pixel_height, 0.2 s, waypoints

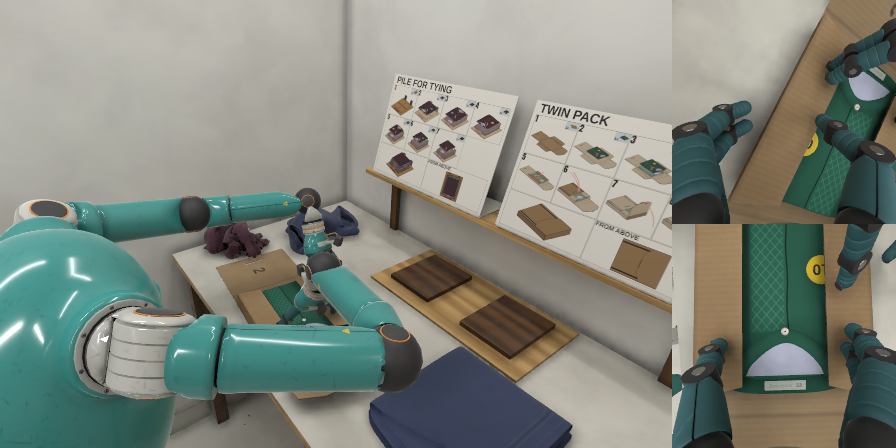R -80 704 848, -21 88 42, 86 -4 52, 126, tips 0 -74 146, 12 73 146, -12 73 146. L -33 700 974, 20 90 -39, -57 -22 -79, 70, tips 0 44 144, 12 -43 146, -12 -43 146. Base. Camera 757, 0 47 89, 100 1 0

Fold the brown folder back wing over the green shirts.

R305316051500500500500t500503501i500500500m500497502 L319288051501498500499t500500500i500500500m500499500 B500500500
